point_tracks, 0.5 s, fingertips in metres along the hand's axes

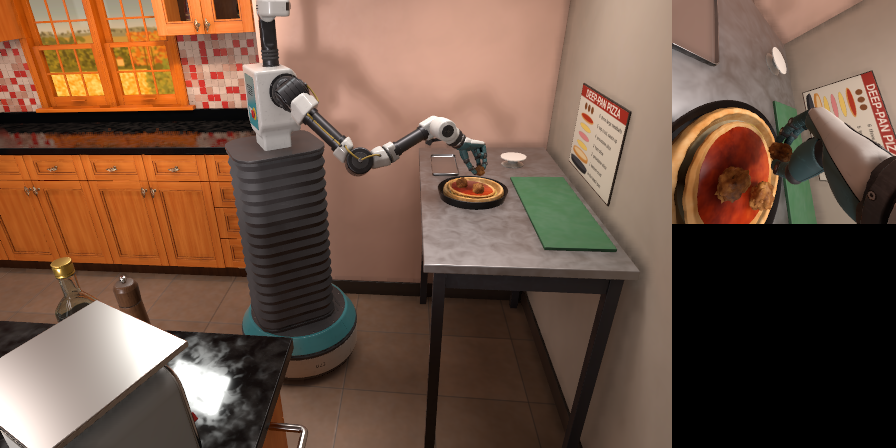R 524 -204 1729, 43 89 18, 73 -46 51, 27, tips 14 24 124, 23 64 125, 6 68 125, -10 43 56, -22 42 51. Base. Camera 740, -5 -89 -46
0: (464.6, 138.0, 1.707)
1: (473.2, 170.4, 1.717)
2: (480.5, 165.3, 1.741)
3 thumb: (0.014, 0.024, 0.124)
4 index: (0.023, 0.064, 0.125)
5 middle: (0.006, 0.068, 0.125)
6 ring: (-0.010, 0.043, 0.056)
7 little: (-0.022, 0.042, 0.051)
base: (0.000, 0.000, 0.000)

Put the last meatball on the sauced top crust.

0: (463.4, 149.7, 1.727)
1: (473.0, 180.9, 1.740)
2: (478.0, 177.3, 1.757)
3 thumb: (0.014, 0.033, 0.123)
4 index: (0.023, 0.058, 0.124)
5 middle: (0.006, 0.065, 0.124)
7 little: (-0.021, 0.041, 0.051)
